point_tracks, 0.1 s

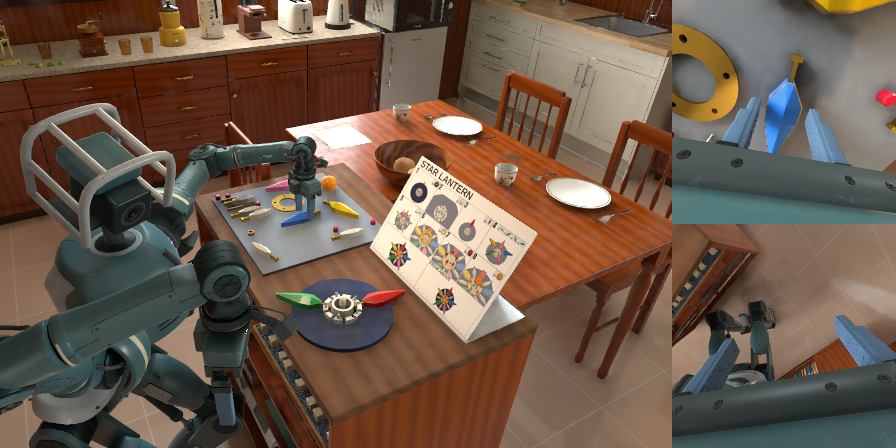R -149 233 788, -3 83 55, -1 55 -84, 110. L -96 -40 1641, -3 83 56, 60 46 -65, 52. Base. Camera 911, 2 -83 -55
0: (226.8, 321.2, 0.722)
1: (240.9, 348.1, 0.842)
2: (225.7, 418.9, 0.734)
10: (303.5, 175.5, 1.574)
11: (310.4, 215.3, 1.617)
12: (297.2, 204.9, 1.664)
base: (0.000, 0.000, 0.000)

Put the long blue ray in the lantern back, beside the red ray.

10: (303.5, 179.1, 1.581)
11: (310.4, 218.6, 1.624)
12: (297.2, 208.2, 1.671)
